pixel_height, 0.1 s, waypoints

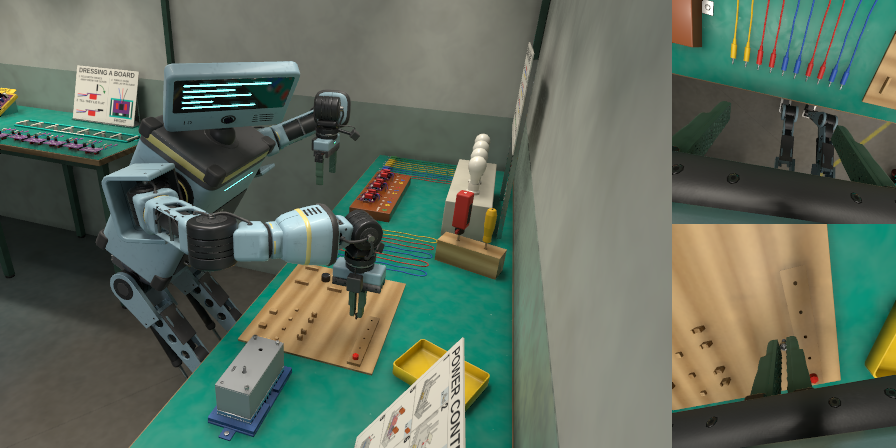R 75 665 930, 0 100 0, 95 0 -32, 8. L -10 522 1444, 1 100 0, -31 1 -95, 110. Base. Camera 732, 2 43 90, 100 -4 0

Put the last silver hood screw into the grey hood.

R327316095500501501492 L325174211500500501500 B500499500
